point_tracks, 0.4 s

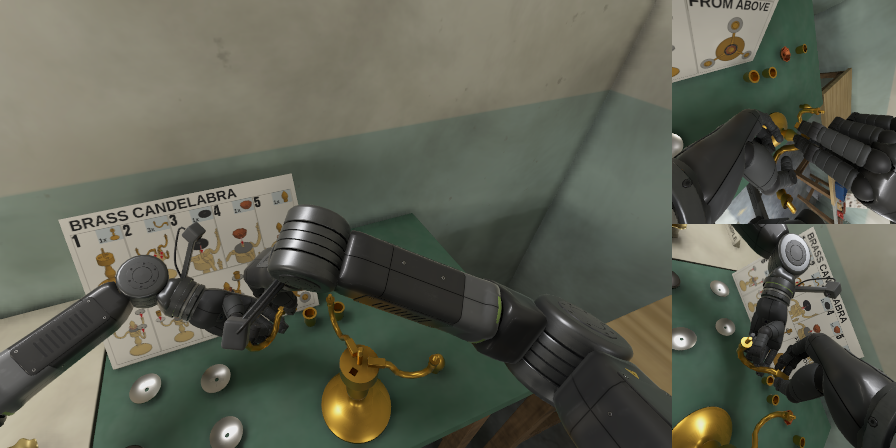R -81 127 519, 18 66 73, -79 -35 51, 6, tips 15 37 124, 24 58 125, 6 58 125, -10 43 56, -22 42 51. L -91 173 519, 81 37 -45, -39 -23 -89, 13, tips 17 -27 106, 17 -67 108, 6 -43 71, -10 -41 63, -22 -40 56. Base. Head 9 38. Camera 633, 0 -76 -65
0: (255.8, 260.2, 0.431)
1: (289.5, 308.2, 0.512)
2: (277.4, 300.2, 0.526)
3: (0.015, 0.037, 0.124)
4: (0.024, 0.058, 0.125)
5: (0.006, 0.058, 0.125)
6: (-0.010, 0.043, 0.056)
7: (-0.022, 0.042, 0.051)
10: (226.2, 297.1, 0.573)
11: (271.2, 334.2, 0.504)
12: (282.7, 332.7, 0.534)
13: (0.017, -0.027, 0.106)
14: (0.017, -0.067, 0.108)
15: (0.006, -0.043, 0.071)
16: (-0.010, -0.041, 0.063)
17: (-0.022, -0.040, 0.056)
base: (0.000, 0.000, 0.000)
head: (0.153, 0.665)

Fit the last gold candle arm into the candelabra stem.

0: (255.8, 260.0, 0.431)
1: (287.8, 307.1, 0.514)
2: (278.7, 301.0, 0.524)
3: (0.017, 0.058, 0.115)
4: (0.022, 0.047, 0.120)
5: (0.006, 0.048, 0.120)
10: (215.2, 289.1, 0.586)
11: (257.8, 324.1, 0.517)
12: (269.6, 323.2, 0.547)
15: (0.006, -0.044, 0.073)
16: (-0.010, -0.041, 0.065)
17: (-0.022, -0.040, 0.058)
head: (0.154, 0.665)
